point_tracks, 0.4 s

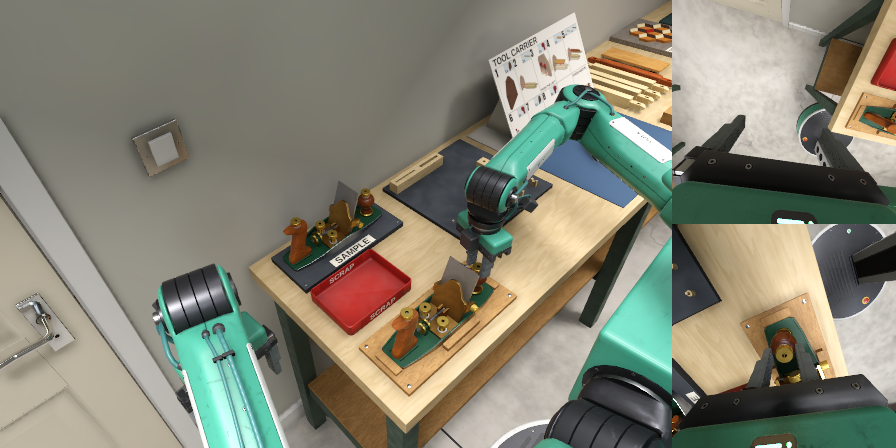R 299 88 1034, 9 72 68, 45 58 -68, 33. L -134 238 691, 9 72 69, 72 -52 46, 110. Base. Camera 894, -9 -72 -69
0: (484.0, 223.4, 0.952)
1: (469.4, 256.7, 1.052)
2: (485.7, 272.9, 1.016)
10: (218.4, 345.0, 0.608)
11: (275.5, 361.9, 0.721)
12: (200.8, 425.3, 0.661)
base: (0.000, 0.000, 0.000)

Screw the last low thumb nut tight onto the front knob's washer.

0: (484.7, 223.4, 0.951)
1: (474.5, 261.6, 1.040)
2: (480.9, 267.7, 1.027)
10: (218.5, 345.0, 0.608)
11: (275.5, 362.0, 0.720)
12: (200.8, 425.3, 0.660)
